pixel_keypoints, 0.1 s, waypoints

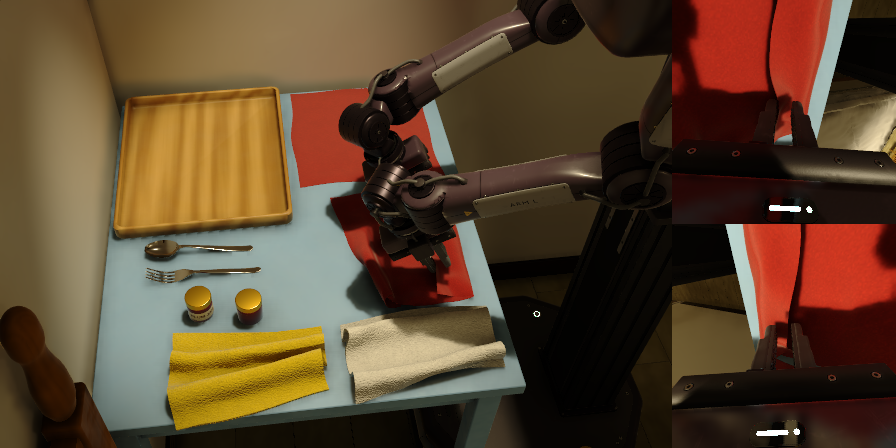R 156 -54 1381, 53 51 68, -84 42 34, 16. L 173 64 1281, 45 55 70, 89 -38 -27, 16. Base. Camera 1039, 0 -66 -75

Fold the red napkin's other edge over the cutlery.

R543401500583451500566464500 L565500500602552501583563500 B500501500
